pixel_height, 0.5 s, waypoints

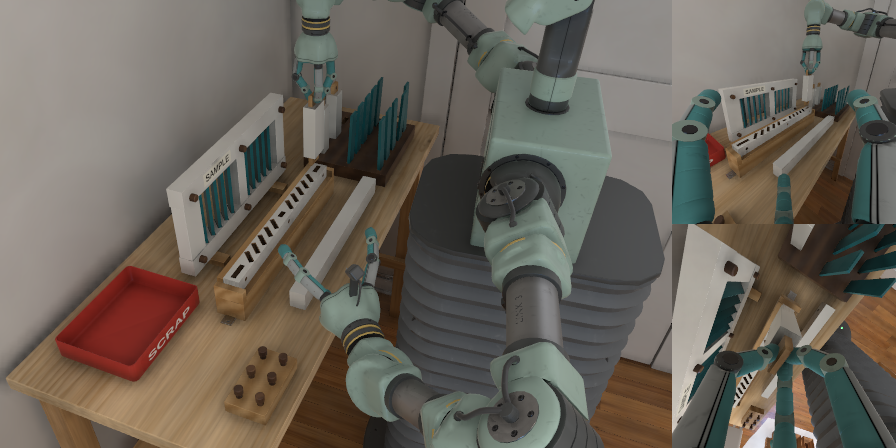R -34 604 1245, 0 100 1, 93 0 -36, 3, tips 0 -13 146, 6 5 144, -6 5 144. L 0 651 737, -31 -6 95, 83 -50 24, 142, tips 0 82 147, 71 -41 147, -71 -41 147. Base. Camera 847, 1 61 79, 100 -2 0

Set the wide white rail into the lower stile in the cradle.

R288126243499500500505t500523485i493482491m508482491 L327261196 B500500500
